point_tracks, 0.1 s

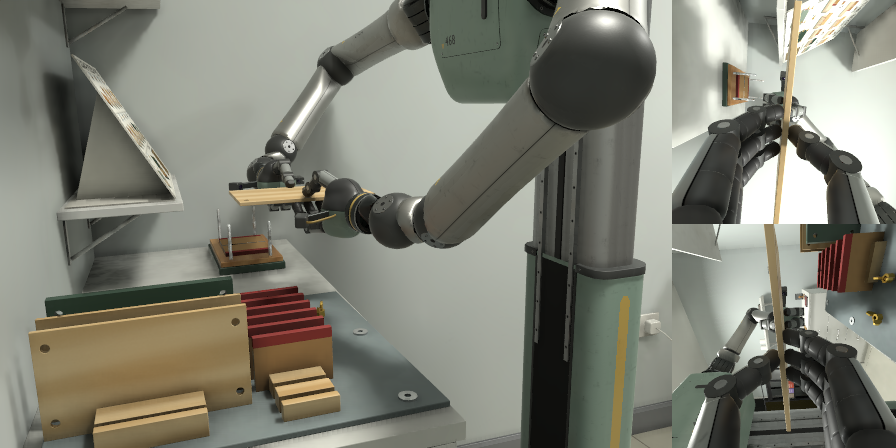R -88 -65 1113, 32 20 -93, 1 98 22, 0, tips 0 -12 144, 23 6 146, 0 6 146, -23 6 146. L -43 -42 997, -54 -16 82, -4 -98 -21, 4, tips 0 12 145, 23 -9 147, 0 -10 147, -23 -10 146. Base. Camera 1236, -3 -98 -21
0: (274.2, 180.0, 1.224)
1: (288.3, 183.4, 1.111)
2: (288.6, 194.0, 1.115)
3: (0.000, -0.012, 0.144)
4: (0.023, 0.006, 0.146)
5: (0.000, 0.006, 0.146)
6: (-0.023, 0.006, 0.146)
10: (349.3, 208.3, 0.898)
11: (309.0, 191.4, 0.994)
12: (309.7, 205.5, 0.999)
13: (0.000, 0.012, 0.145)
14: (0.023, -0.009, 0.147)
15: (0.000, -0.010, 0.147)
16: (-0.023, -0.010, 0.146)
base: (0.000, 0.000, 0.000)

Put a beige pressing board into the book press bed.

0: (274.1, 180.0, 1.224)
1: (288.3, 183.3, 1.111)
2: (288.6, 193.7, 1.115)
3: (0.000, 0.011, 0.132)
4: (0.023, -0.006, 0.140)
5: (0.000, -0.006, 0.141)
6: (-0.023, -0.007, 0.140)
10: (356.2, 209.6, 0.881)
11: (314.5, 192.3, 0.977)
12: (315.2, 207.9, 0.983)
13: (0.000, 0.014, 0.145)
14: (0.023, -0.012, 0.146)
15: (0.000, -0.013, 0.147)
16: (-0.023, -0.013, 0.146)
